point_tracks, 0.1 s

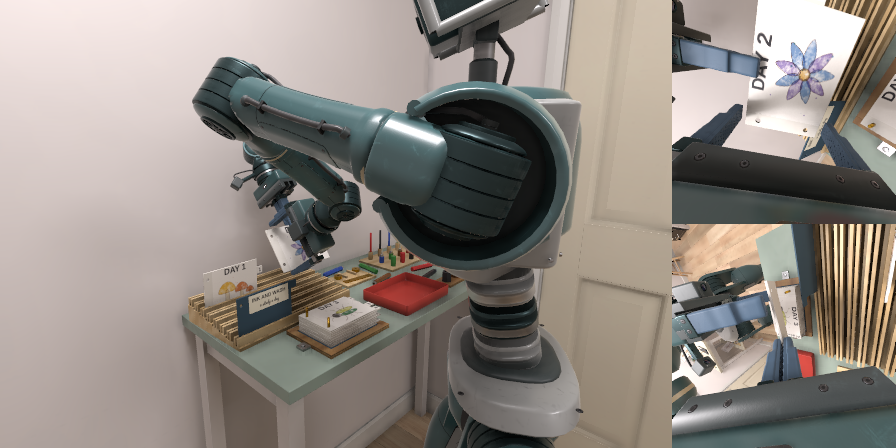R -107 0 953, 44 88 -18, -61 44 66, 2. L -111 49 889, -61 44 66, 43 88 -19, 110. Base. Camera 452, -1 -97 -23
0: (269.4, 179.6, 0.975)
1: (292.4, 220.8, 0.946)
2: (287.5, 224.9, 0.960)
10: (316.2, 221.0, 0.810)
11: (297.2, 271.5, 0.877)
12: (273.2, 219.4, 0.901)
base: (0.000, 0.000, 0.000)

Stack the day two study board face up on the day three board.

0: (269.4, 179.6, 0.975)
1: (292.2, 221.0, 0.946)
2: (287.7, 224.7, 0.960)
10: (313.3, 223.0, 0.817)
11: (293.8, 270.8, 0.884)
12: (272.4, 223.8, 0.908)
